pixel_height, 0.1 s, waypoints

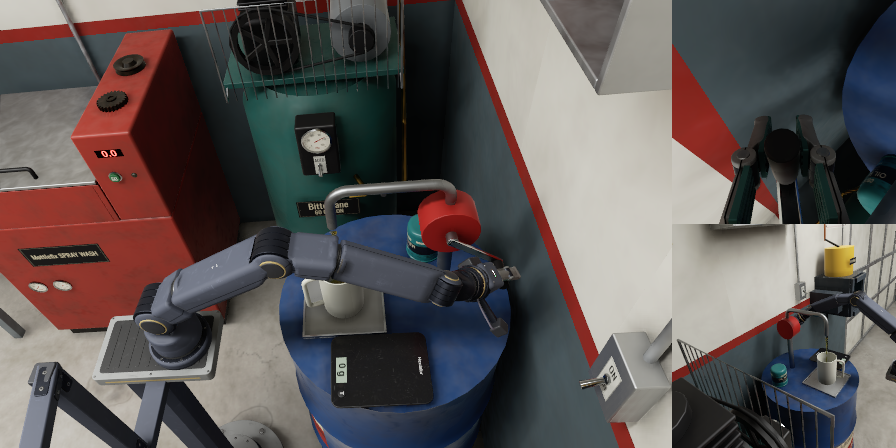R 270 877 601, 67 58 47, -66 75 0, 20. Camera 1073, -7 75 66, 100 9 0

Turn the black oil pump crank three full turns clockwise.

R473290152500500503524
